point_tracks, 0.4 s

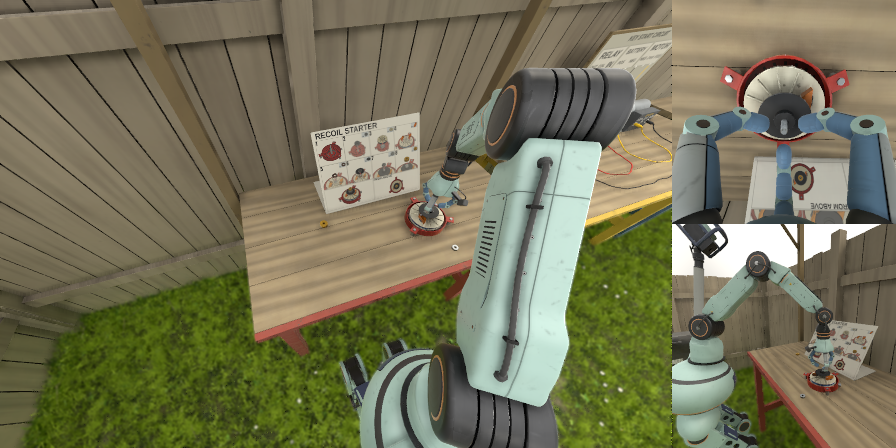R 342 -64 801, 0 58 82, -98 -14 10, 36, tips 0 -26 132, 22 13 132, -23 13 132. Base. Camera 1492, 0 -59 -81
0: (444.1, 180.5, 0.703)
1: (438.9, 206.1, 0.798)
2: (422.8, 204.1, 0.803)
3: (0.000, -0.026, 0.132)
4: (0.022, 0.013, 0.132)
5: (-0.023, 0.013, 0.132)
base: (0.000, 0.000, 0.000)

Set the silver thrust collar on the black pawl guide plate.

0: (458.7, 194.1, 0.638)
1: (453.8, 212.8, 0.743)
2: (436.0, 209.3, 0.755)
4: (0.023, 0.013, 0.132)
5: (-0.022, 0.013, 0.133)
